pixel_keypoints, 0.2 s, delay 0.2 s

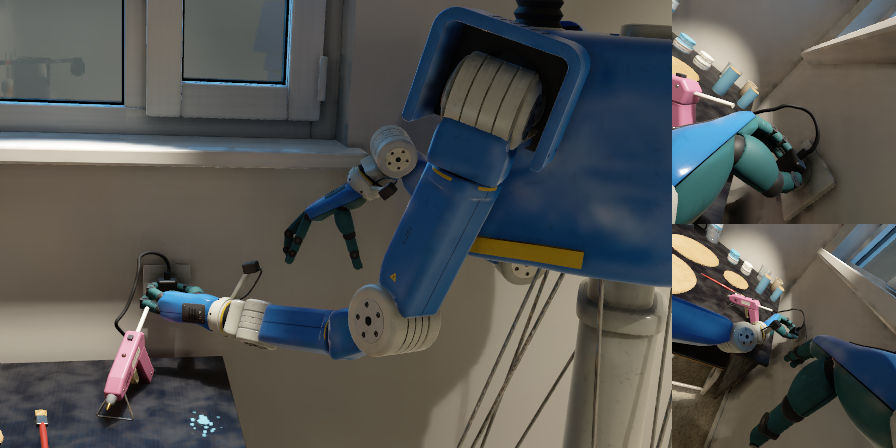R -21 61 1485, -6 97 25, -99 -9 11, 96, tips 15 -12 123, 21 106 124, 4 106 125. L -299 116 1535, -43 -21 88, 90 -8 42, 31, tips 14 -24 124, 22 -69 125, 5 -70 125. Camera 630, 6 -97 -24

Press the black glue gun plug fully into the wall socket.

R491450500520556500454547500 L349619514341588511322591515t506458482i499527490m500516494
